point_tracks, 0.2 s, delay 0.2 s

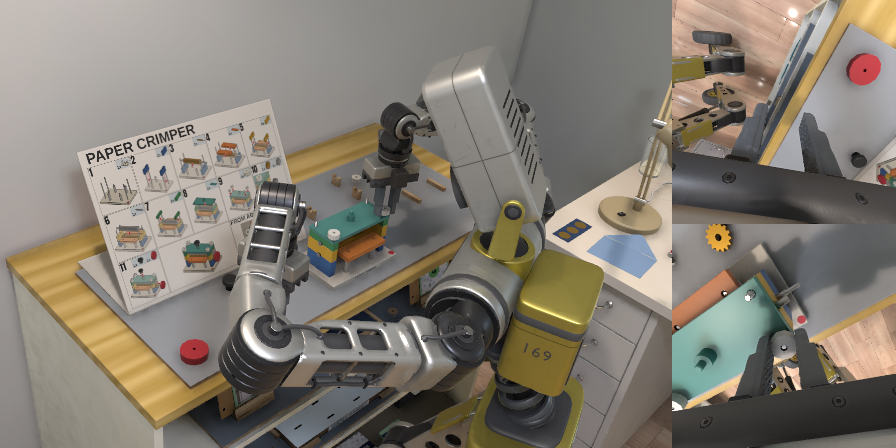R 104 -33 1644, -11 82 56, 90 -15 40, 22. L -110 138 1284, -10 82 56, -82 -39 42, 33. Base. Camera 1016, 10 -82 -56
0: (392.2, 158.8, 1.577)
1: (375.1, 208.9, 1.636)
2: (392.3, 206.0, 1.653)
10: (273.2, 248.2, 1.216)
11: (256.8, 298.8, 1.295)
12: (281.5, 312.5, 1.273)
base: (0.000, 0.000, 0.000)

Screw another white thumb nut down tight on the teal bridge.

0: (392.1, 158.6, 1.578)
1: (379.5, 205.9, 1.647)
2: (388.0, 208.9, 1.641)
10: (273.2, 248.1, 1.217)
11: (256.8, 298.7, 1.295)
12: (281.6, 312.4, 1.273)
